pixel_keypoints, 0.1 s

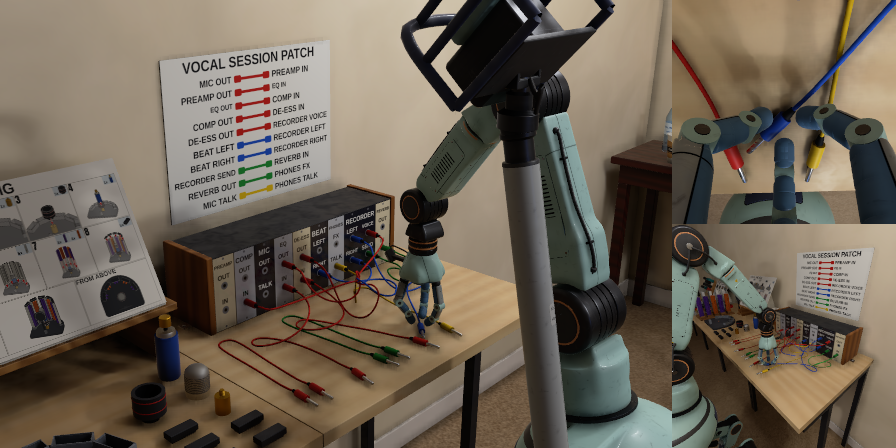R 180 196 1694, 1 94 33, 97 -9 22, 23, tips 0 -19 147, 17 10 147, -17 10 147. Base. Camera 782, 0 -94 -33

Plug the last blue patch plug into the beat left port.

R586561499575641499593637499t500500500i500500500m500500500 B500500500
